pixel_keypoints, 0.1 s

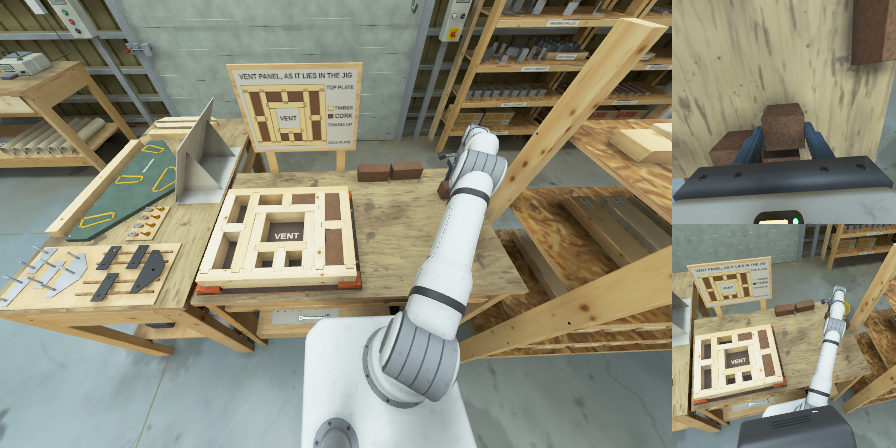R 489 -169 963, 0 62 79, -4 -79 62, 56. Base. Head -2 52. Camera 718, 0 -62 -79

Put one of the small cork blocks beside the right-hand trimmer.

R627396475617440481612425474 B500500500 E500499
